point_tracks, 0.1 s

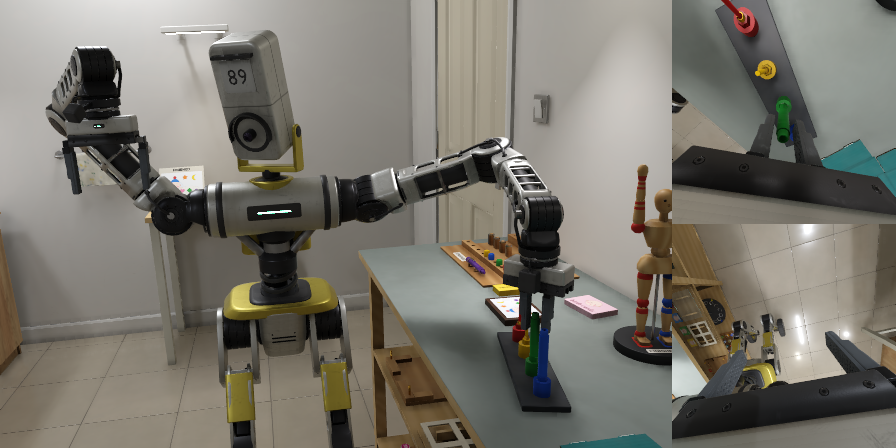R -405 -71 1023, 5 97 24, -99 8 -11, 110. L 364 184 1033, 5 97 25, 73 14 -67, 26. Base. Camera 559, -5 -97 -24
0: (100.6, 116.4, 0.994)
1: (147.6, 181.2, 1.031)
2: (73.1, 186.4, 1.016)
10: (537.6, 261.4, 1.003)
11: (547.2, 327.4, 1.017)
12: (522.6, 320.7, 1.048)
base: (0.000, 0.000, 0.000)

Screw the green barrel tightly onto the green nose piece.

0: (100.6, 116.4, 0.994)
1: (147.6, 181.3, 1.031)
2: (73.1, 186.4, 1.016)
10: (537.6, 261.6, 1.002)
11: (548.3, 324.9, 1.027)
12: (521.3, 323.1, 1.039)
